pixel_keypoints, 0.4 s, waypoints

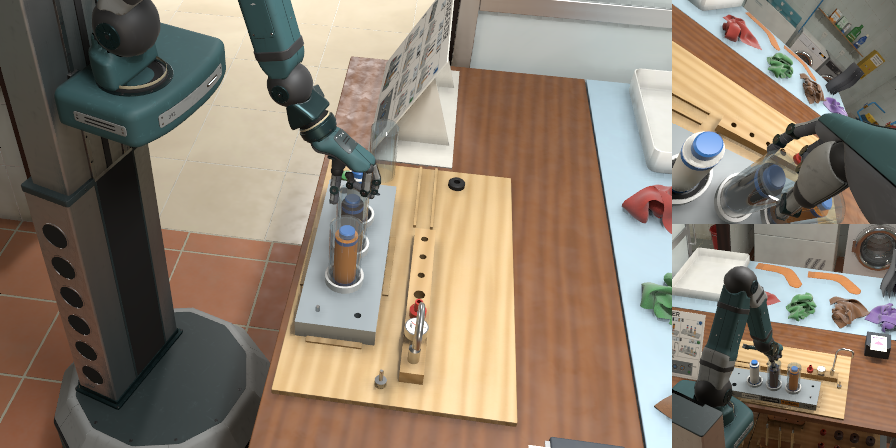R 29 -52 1450, -2 75 66, 91 29 -29, 22, tips -6 22 124, 37 74 126, 6 44 70. Base. Camera 1096, 3 -75 -66

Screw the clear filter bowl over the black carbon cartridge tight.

R518374500507451499524459501t519511498i486487496m500500500 B500500500
